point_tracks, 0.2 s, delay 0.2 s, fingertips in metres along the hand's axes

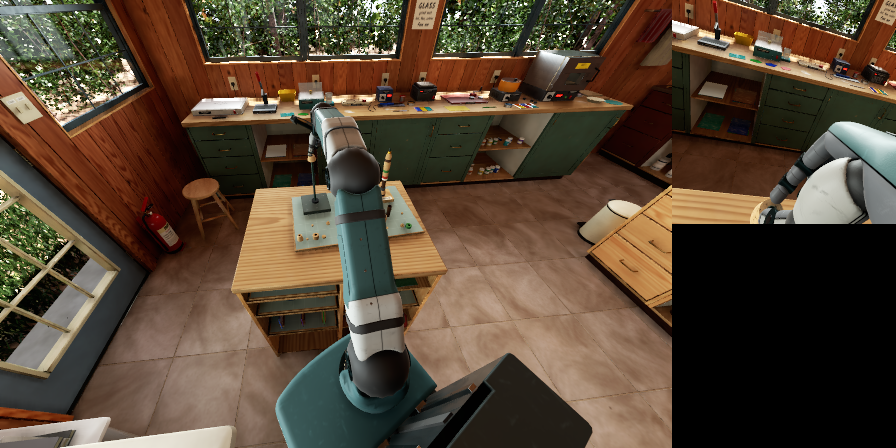R -97 -289 896, -39 56 73, 30 -68 67, 1, tips 15 34 124, 16 56 125, 7 44 73. Base. Camera 723, 0 -70 -71
0: (320.9, 124.1, 0.808)
1: (309.6, 151.8, 0.888)
2: (311.6, 149.4, 0.903)
3 thumb: (0.015, 0.034, 0.124)
4 index: (0.016, 0.056, 0.125)
5 middle: (0.007, 0.044, 0.073)
base: (0.000, 0.000, 0.000)

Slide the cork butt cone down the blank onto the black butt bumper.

0: (321.4, 136.2, 0.839)
1: (310.5, 161.8, 0.920)
2: (312.3, 159.5, 0.934)
3 thumb: (0.016, 0.046, 0.120)
4 index: (0.018, 0.045, 0.120)
5 middle: (0.006, 0.044, 0.070)
